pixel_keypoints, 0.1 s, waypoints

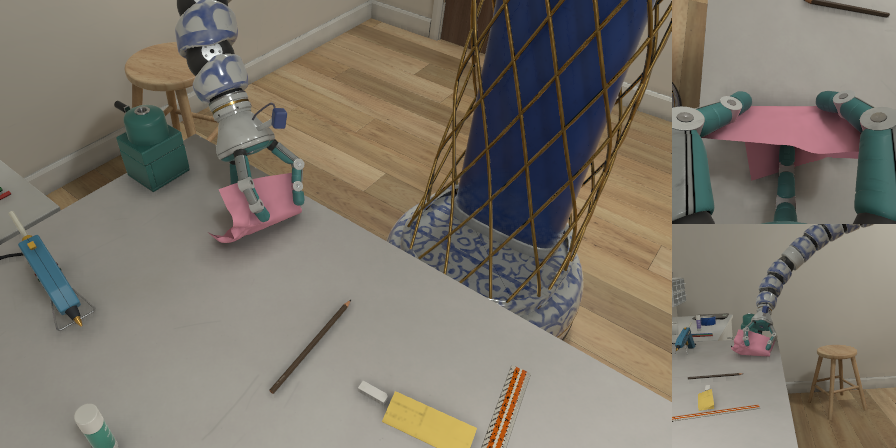R -99 -25 863, 36 93 10, -89 38 -27, 69, tips 0 -43 147, 37 21 147, -34 24 147. Camera 618, 1 -72 -69

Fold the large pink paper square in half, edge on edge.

R406369505466459502408495498t500500500i500500500m482500502
